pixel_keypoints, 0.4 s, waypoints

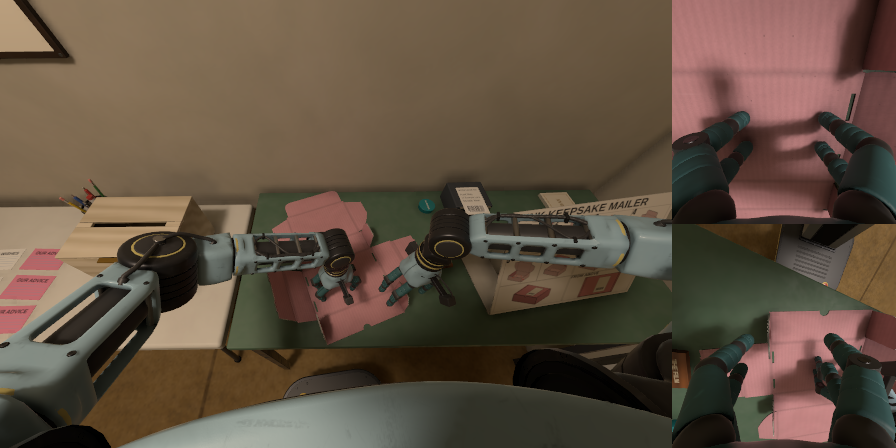R 167 152 601, -13 61 78, -92 22 -33, 75, tips 19 -40 135, 19 51 135, -19 51 135, -19 -51 135. L 0 179 714, 0 57 82, -93 30 -21, 70, tips 19 43 129, 19 -43 129, -19 -43 129, -19 43 130. Base. Head -8 55. Camera 703, 0 -57 -82

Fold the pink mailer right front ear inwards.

R588555502578587493557598511t500517495i500482500m500481500r500519500 L499569513482603511514585513t501498501i500495500m500501500r500502501 B500500500 E500500
